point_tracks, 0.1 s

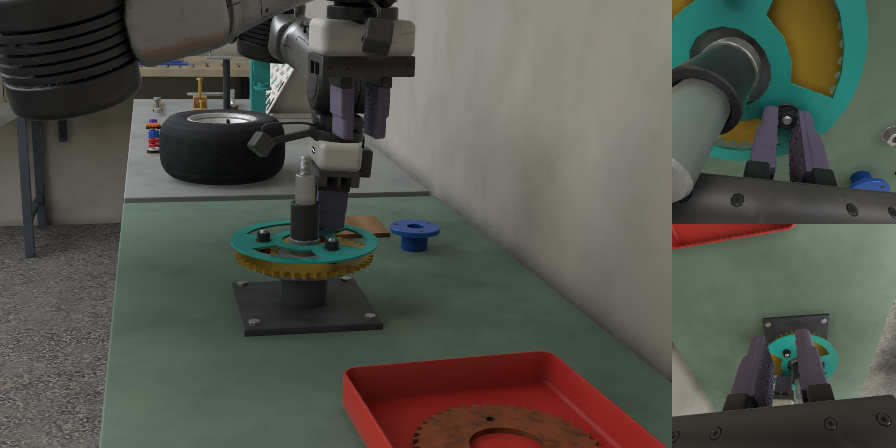R 23 -100 914, -2 96 26, -95 5 -29, 23. L -10 -10 1191, -10 96 25, -19 -27 94, 14. Base. Camera 418, 3 -96 -27
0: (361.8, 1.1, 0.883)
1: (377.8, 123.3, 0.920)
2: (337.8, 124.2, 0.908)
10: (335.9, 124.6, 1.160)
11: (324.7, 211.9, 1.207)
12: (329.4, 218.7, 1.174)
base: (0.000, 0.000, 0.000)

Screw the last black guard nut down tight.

0: (362.1, 0.8, 0.883)
1: (378.2, 123.1, 0.920)
2: (338.1, 124.0, 0.908)
10: (336.7, 124.6, 1.160)
11: (324.3, 210.5, 1.214)
12: (331.3, 220.2, 1.167)
